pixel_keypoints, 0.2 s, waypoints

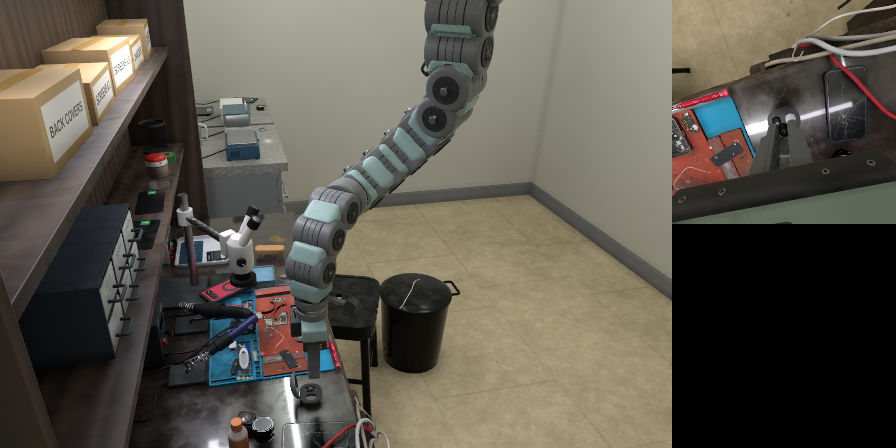R -47 309 1119, 0 90 44, 12 44 -89, 13. Base. Camera 856, 0 -90 -44

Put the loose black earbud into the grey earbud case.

R476651490476712489477725494
